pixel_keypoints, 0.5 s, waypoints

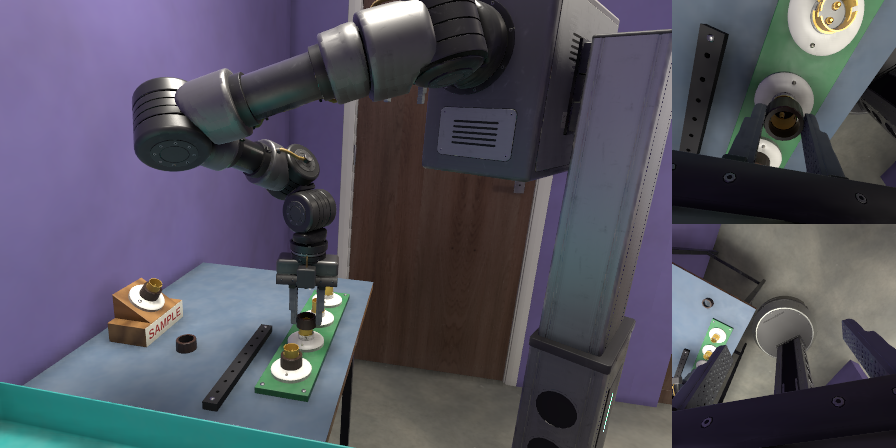R 189 -345 1182, -4 96 26, 84 -10 53, 110. L -56 177 816, -4 97 26, 100 5 0, 36. Camera 453, 4 -96 -26

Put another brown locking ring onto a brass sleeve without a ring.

R571243500 L472554503474642503464642503
